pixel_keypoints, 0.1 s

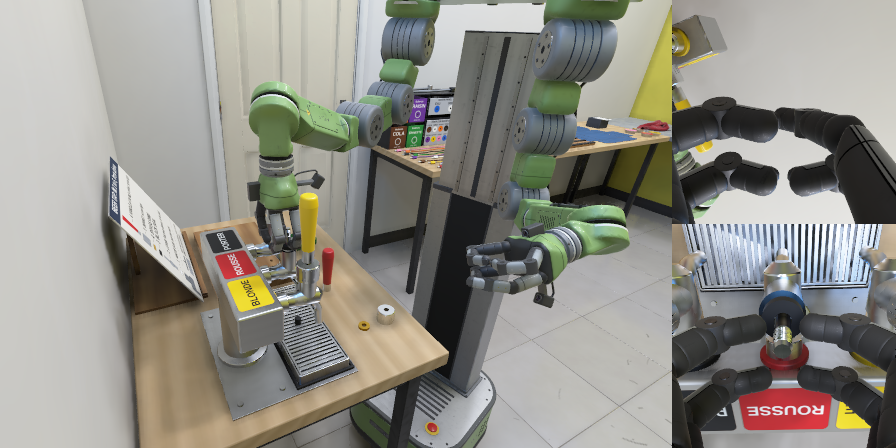R -110 41 732, -4 89 45, 46 41 -78, 19, tips 18 -18 133, 18 17 133, -18 16 130, -18 -16 130. L 203 83 554, -91 28 -29, 33 10 -94, 0, tips 0 0 146, 18 -11 108, -18 -11 108, -18 11 108. Base. Camera 605, 4 -89 -45

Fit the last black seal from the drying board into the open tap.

R441439496437515509448537482t500488500i500512499m500509500r500491500 L699545500t500499500i500499501m500499500r500500501 B500500500
